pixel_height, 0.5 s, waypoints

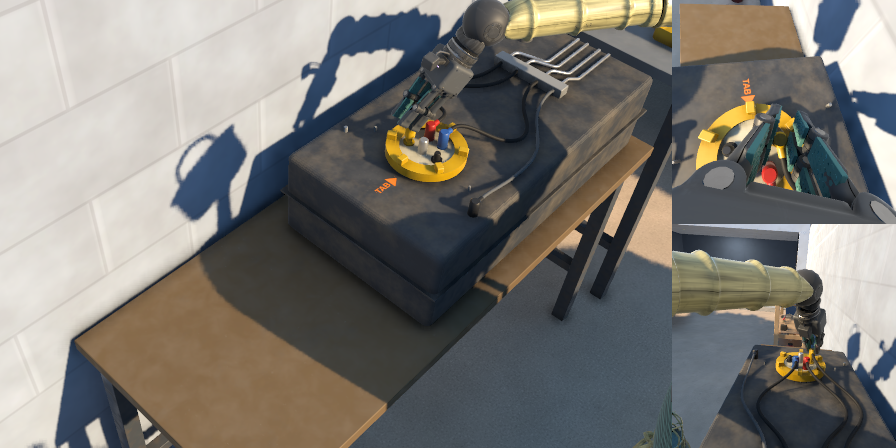R 194 1046 1268, -53 82 -20, -35 1 94, 19. Base. Camera 1349, 4 73 68, 100 -5 0

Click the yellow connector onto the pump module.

R407127273500500500481 B500500500
